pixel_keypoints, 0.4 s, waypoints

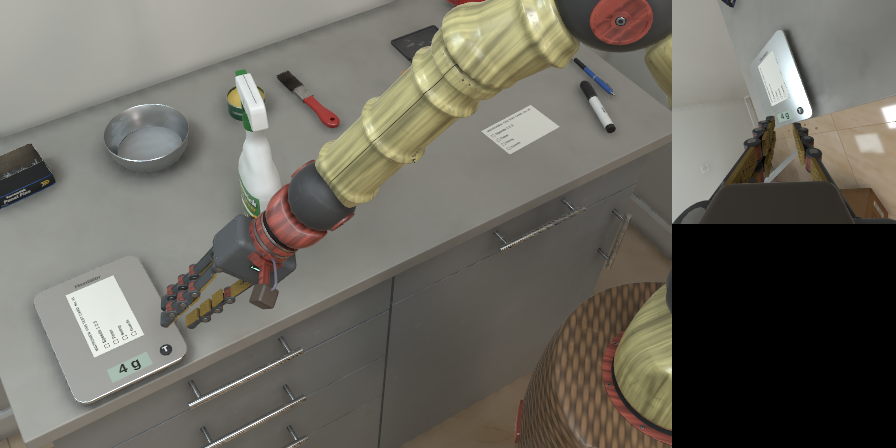R -203 117 1093, -68 54 50, 73 38 57, 28. Camera 1019, 0 -66 -75

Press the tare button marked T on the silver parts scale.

R429543476339595462402633491
